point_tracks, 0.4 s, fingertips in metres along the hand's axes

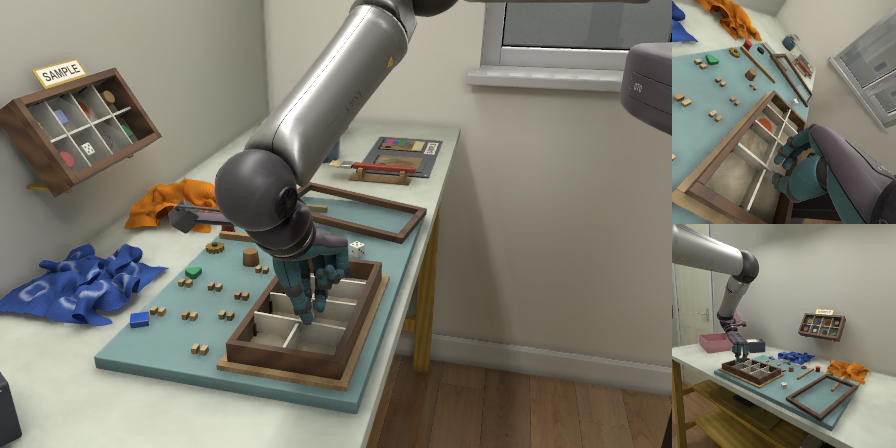R -33 104 779, 14 90 42, 24 -44 86, 11, tips 15 34 124, 24 59 126, 6 60 125, -10 40 66, -22 39 60. Base. Camera 1309, -1 -91 -41
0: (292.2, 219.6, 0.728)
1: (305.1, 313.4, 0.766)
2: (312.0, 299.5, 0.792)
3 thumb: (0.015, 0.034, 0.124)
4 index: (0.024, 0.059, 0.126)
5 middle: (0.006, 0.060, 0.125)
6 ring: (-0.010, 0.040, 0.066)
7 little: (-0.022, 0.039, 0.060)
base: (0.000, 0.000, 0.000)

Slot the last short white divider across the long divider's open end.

0: (289.2, 216.4, 0.735)
1: (291.0, 308.3, 0.775)
2: (296.0, 300.0, 0.793)
3 thumb: (0.015, 0.041, 0.124)
4 index: (0.024, 0.051, 0.126)
5 middle: (0.006, 0.052, 0.125)
7 little: (-0.021, 0.039, 0.060)
